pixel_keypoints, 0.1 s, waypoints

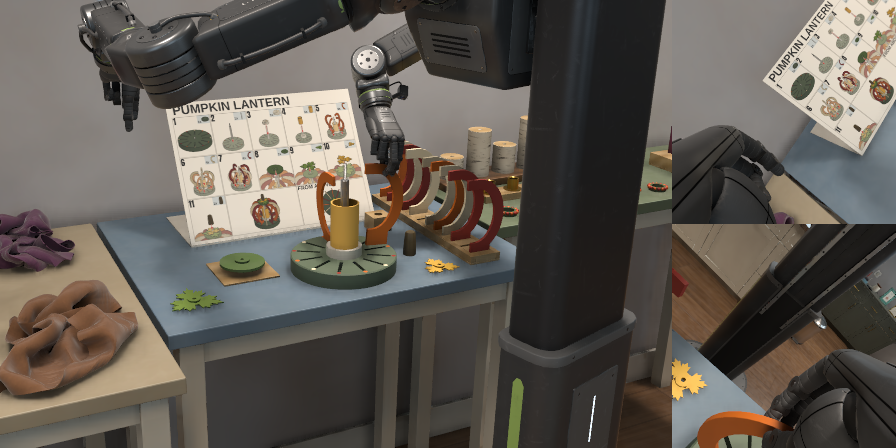R 97 -104 1674, -8 94 32, 39 33 -86, 2, tips 13 31 104, 20 45 105, 6 46 105, -8 36 47, -18 35 43. L -349 -179 1508, -1 94 35, 10 35 -93, 45, tips 13 0 104, 13 -79 105, 6 -37 62, -8 -34 55, -18 -32 50. Base. Camera 1472, 1 -94 -35

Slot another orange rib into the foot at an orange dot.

R555326501546417500551421503t501511495i499494498m499495498r500498501l501499501 L291237500294348502298336499t500500500i500500500m500500500r500499499l500500499 B500500500
